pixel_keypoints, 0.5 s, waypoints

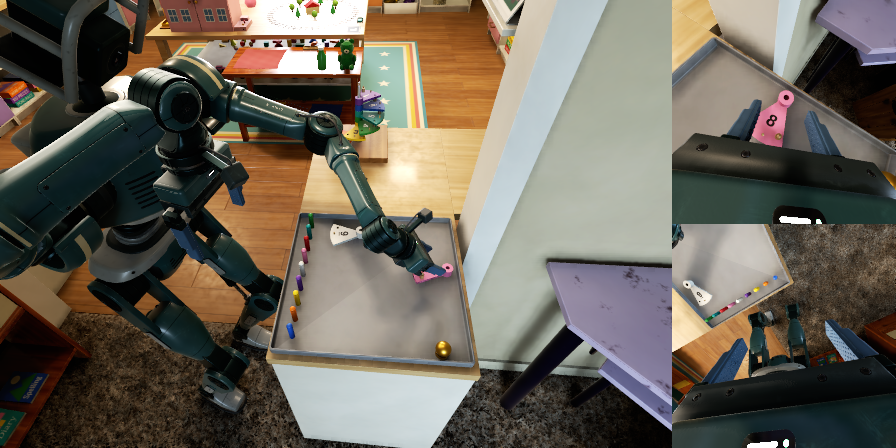R -186 -1 570, 4 68 74, -35 70 -62, 110. L 238 88 892, 70 31 64, 29 70 -65, 62. Base. Camera 801, -4 -68 -74

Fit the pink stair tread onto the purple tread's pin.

R356407500 L568536497604575497589537497 B500500500
